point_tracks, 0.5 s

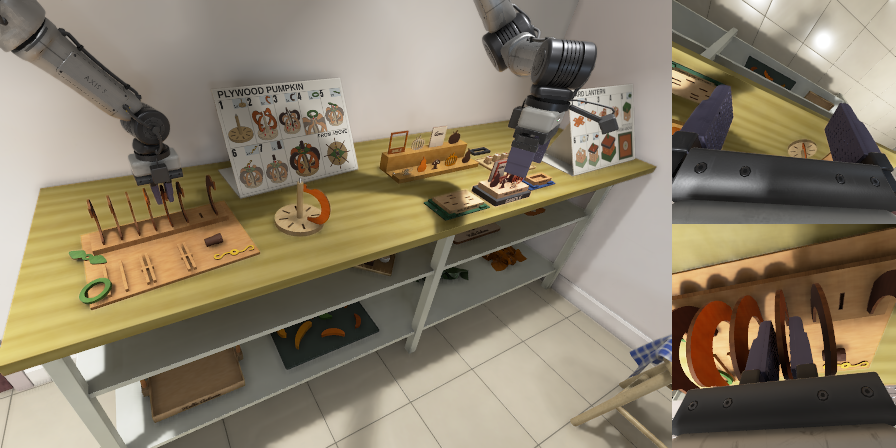R -404 -67 827, -7 81 59, 83 -28 48, 14. L 365 -121 681, -7 84 54, -65 37 -66, 94. Base. Camera 555, 7 -81 -59
0: (150.4, 146.5, 0.757)
1: (154.7, 196.0, 0.819)
2: (170.1, 192.6, 0.835)
10: (548.5, 96.0, 0.617)
11: (515.0, 168.2, 0.643)
12: (532.3, 153.2, 0.719)
base: (0.000, 0.000, 0.000)

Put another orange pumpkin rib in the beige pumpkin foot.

0: (148.5, 138.7, 0.746)
1: (156.2, 188.8, 0.812)
2: (165.5, 186.8, 0.822)
